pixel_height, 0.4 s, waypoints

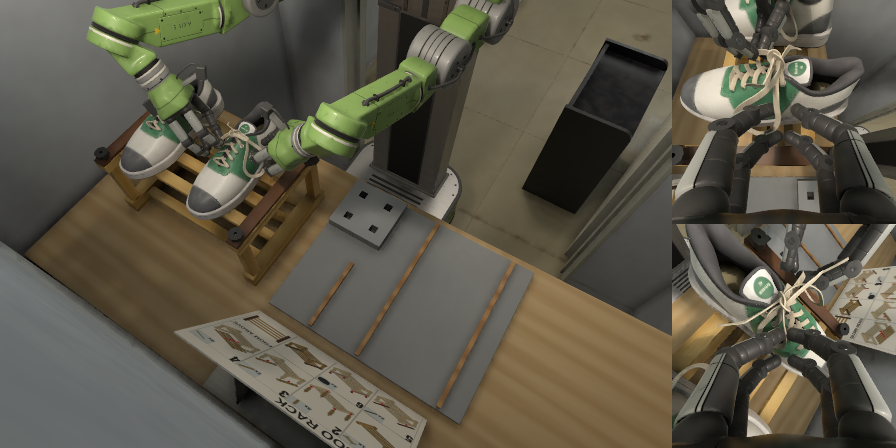R -282 748 614, 48 83 -30, 9 -38 -92, 0, tips 18 -6 144, 18 10 144, -18 11 147, -18 -11 147. L -170 760 594, -58 71 39, 56 0 83, 14, tips 18 14 147, 18 -16 147, -18 -8 147, -18 8 146. Base. Camera 1024, -4 87 49, 100 4 0

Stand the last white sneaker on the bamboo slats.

Rt500509495i500486493m500500500r500500500 L267150263502446505501t500500499i500500500m500500500r500500500 B500500500
